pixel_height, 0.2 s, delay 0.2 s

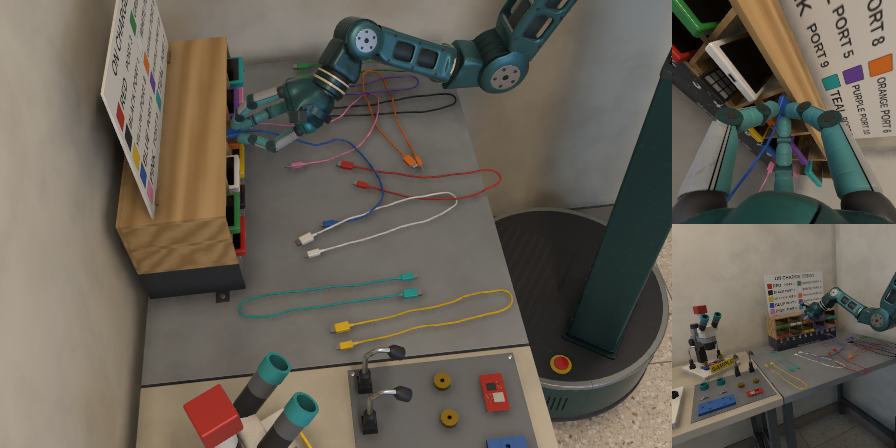R -211 867 904, -94 34 -9, -25 -47 85, 9, tips 0 -16 153, 9 5 153, -10 6 153. Base. Camera 1058, -5 78 62, 100 6 0

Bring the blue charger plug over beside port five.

R243121203500500500491t500506497i500500500m506497497 B500500500
